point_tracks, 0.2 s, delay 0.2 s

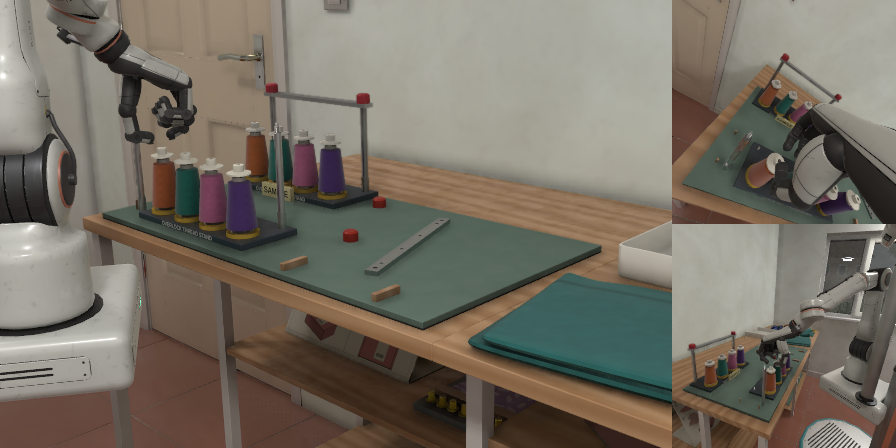R -320 -148 1660, 6 95 31, 80 -23 56, 11, tips 25 43 155, 25 90 156, 8 61 105, -14 57 93, -31 57 82. Base. Camera 466, -3 -96 -28
0: (153.3, 77.0, 1.623)
1: (153.4, 143.8, 1.652)
2: (168.6, 140.8, 1.669)
3: (0.025, 0.043, 0.155)
4: (0.025, 0.090, 0.156)
5: (0.008, 0.061, 0.105)
6: (-0.014, 0.057, 0.093)
7: (-0.031, 0.057, 0.082)
base: (0.000, 0.000, 0.000)

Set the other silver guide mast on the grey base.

0: (154.3, 70.8, 1.639)
1: (154.0, 137.3, 1.665)
2: (164.6, 133.7, 1.691)
4: (0.024, 0.090, 0.156)
5: (0.008, 0.061, 0.106)
6: (-0.014, 0.058, 0.093)
7: (-0.030, 0.056, 0.084)
